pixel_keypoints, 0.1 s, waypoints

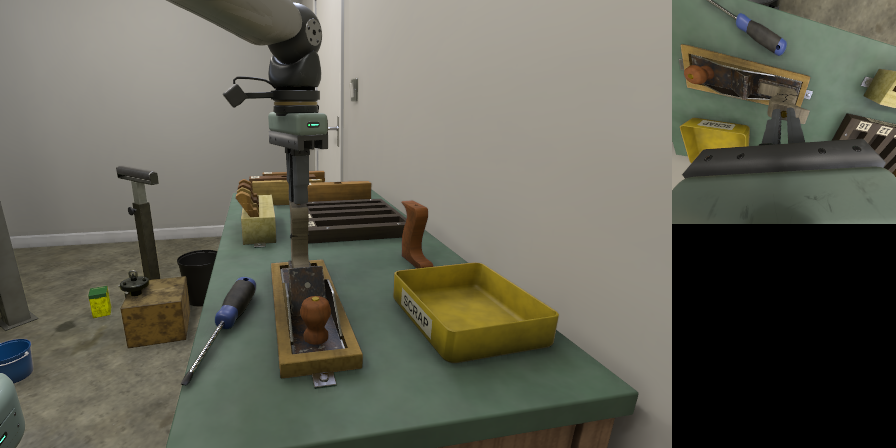R -58 -45 601, 0 96 30, -49 -26 83, 8. Camera 287, 0 -95 -30

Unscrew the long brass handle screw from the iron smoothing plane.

R459334499466459492457451508
